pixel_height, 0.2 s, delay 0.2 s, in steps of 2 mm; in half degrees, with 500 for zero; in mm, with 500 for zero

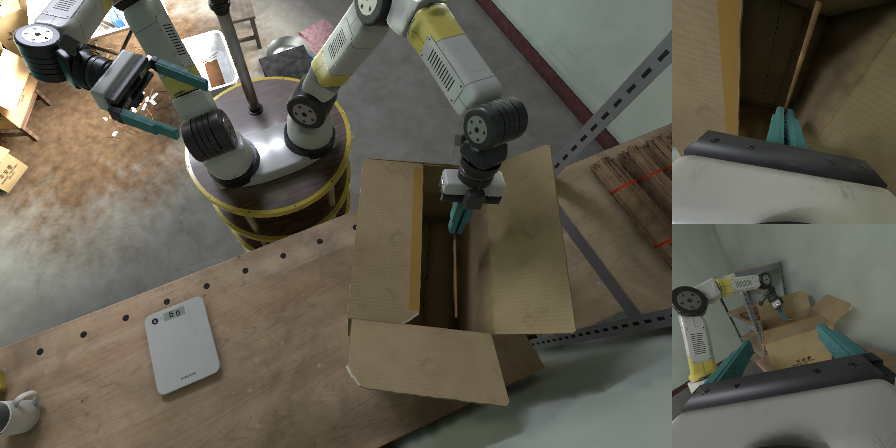R -291 516 464, 93 22 -29, -29 -3 -96, 110. L 240 737 313, -2 96 -29, 100 0 -7, 4. Camera 1924, -3 92 40, 100 3 0

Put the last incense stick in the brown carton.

R186106704500500500500 L445239551508500499496
